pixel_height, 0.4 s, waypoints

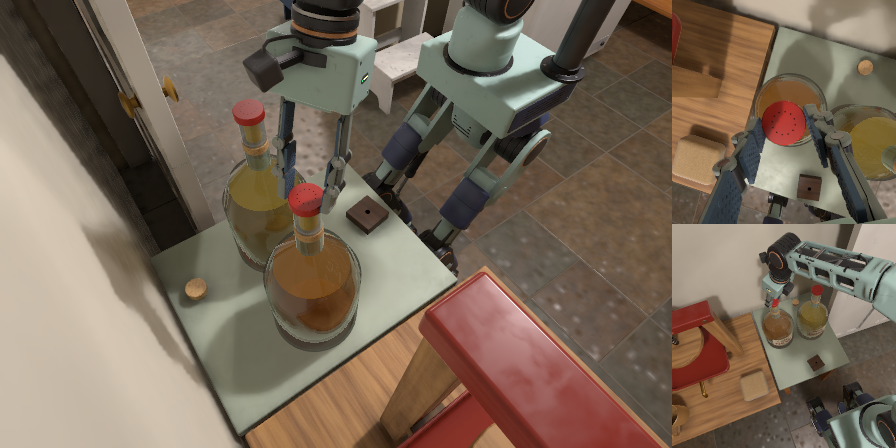R -31 402 329, -12 96 -25, -92 -1 40, 46. Base. Camera 790, 1 83 56, 100 -1 0

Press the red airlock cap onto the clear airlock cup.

R307189384502500499519 B500500500
